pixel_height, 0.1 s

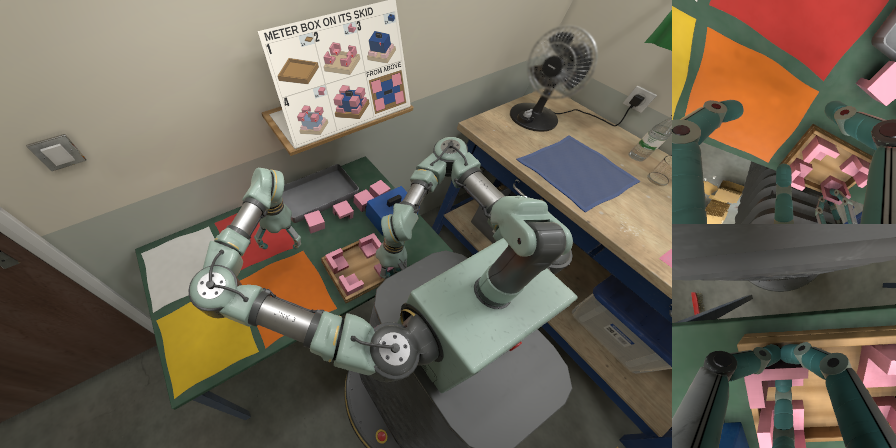R 171 944 491, 2 100 -5, -100 3 9, 9, tips 0 -12 145, 7 0 145, -17 9 146. L -170 813 540, 1 100 0, 1 0 100, 89, tips 0 53 146, 46 -26 147, -45 -26 147. Base. Camera 993, 0 81 59, 100 0 0

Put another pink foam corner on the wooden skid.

R387271048500500500499t500499500i501500500m499500500 L280237179500500500501t500499500i500500500m501500500 B500500500
